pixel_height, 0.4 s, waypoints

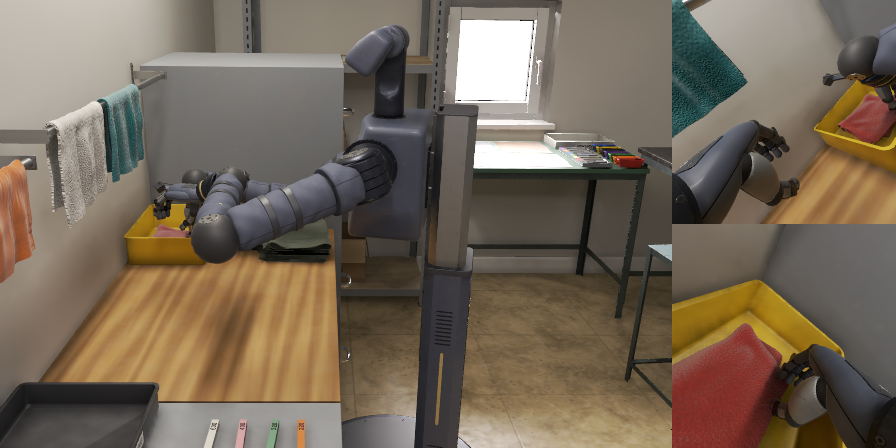R -433 700 1901, -6 100 -1, -12 0 99, 30, tips 15 24 124, 21 69 125, 4 70 125, -13 70 121, -27 72 110. L -403 544 1578, -43 89 18, 81 46 -36, 40, tips 15 -19 124, 21 -74 125, 4 -74 125, -13 -74 122, -27 -77 110. Base. Camera 731, 0 33 94, 100 -1 0

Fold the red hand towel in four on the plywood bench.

R192234025500500500501t499499501i500500500m500500500r500500500l500500500 L174218187500500500501t500500500i500501500m500500500r500500500l500500500 B500500500
